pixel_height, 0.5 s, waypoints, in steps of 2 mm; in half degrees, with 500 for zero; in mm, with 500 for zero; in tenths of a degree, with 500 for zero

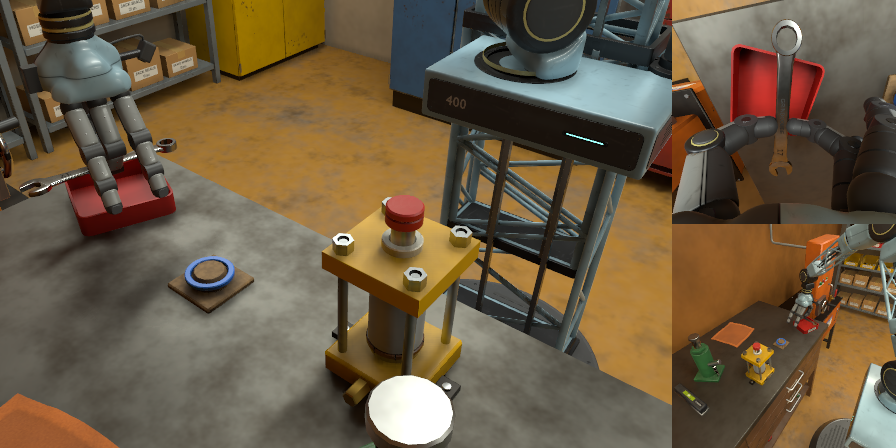R -315 425 729, 3 100 -4, 62 -5 -78, 10, tips 0 -20 157, 30 109 169, 0 13 160, -30 108 169. Base. Camera 1398, 0 58 81, 100 0 0

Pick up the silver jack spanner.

R105162485500503500490t500502500i500500500m500496498r500500500 B500500500
